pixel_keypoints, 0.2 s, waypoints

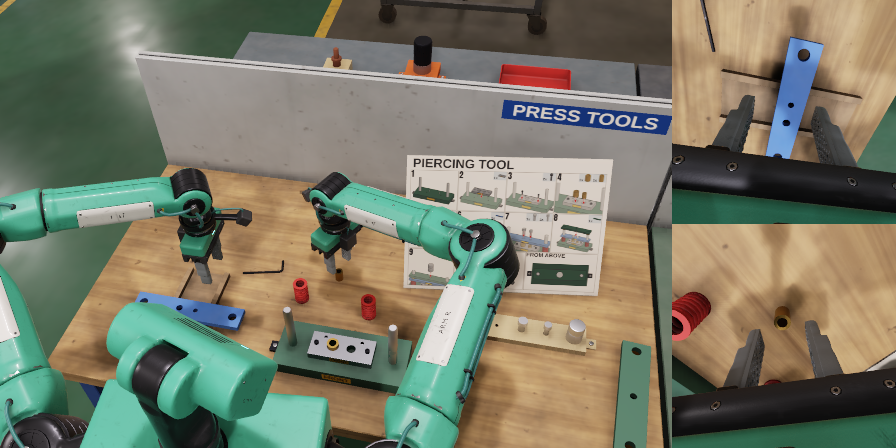R 6 83 1541, 6 68 73, 66 -57 48, 40. L -255 87 1420, 6 69 72, -22 71 -67, 55. Base. Camera 1231, -6 -69 -72

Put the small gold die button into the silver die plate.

R498509510493575510511551510 L364502500 B500500500
